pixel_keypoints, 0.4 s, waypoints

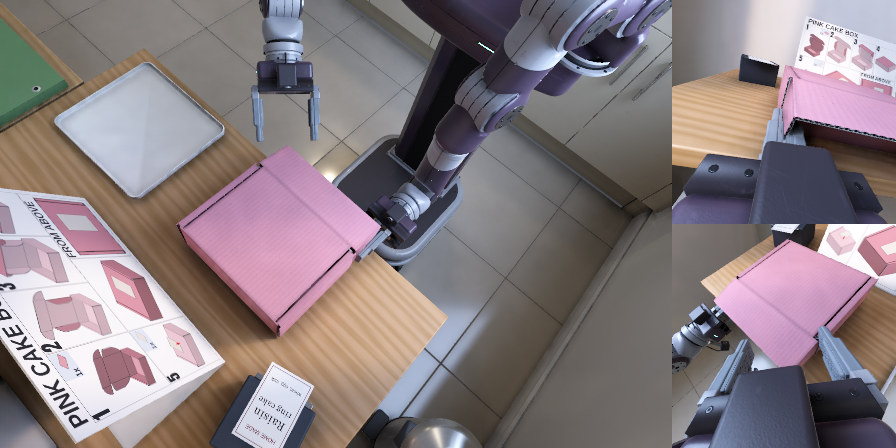R -89 -162 771, 3 98 19, -98 7 -20, 88. L 43 53 809, -66 59 -45, -71 -69 14, 6. Base. Camera 782, 11 -40 -91

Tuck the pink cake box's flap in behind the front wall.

R438310436483399483425427453 L559485501517535499525545500 B500500500
